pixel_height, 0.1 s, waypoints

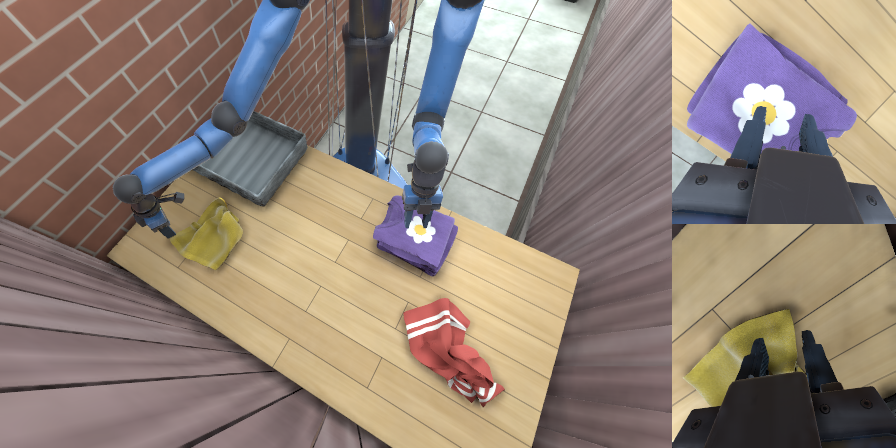R -569 900 402, -9 99 -5, -57 -1 82, 40. L 206 824 377, 0 95 -31, -100 0 1, 40. Base. Camera 977, -3 91 41, 100 3 0

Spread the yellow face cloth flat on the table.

R166227077499499500500 L415221153500501499500 B500500500
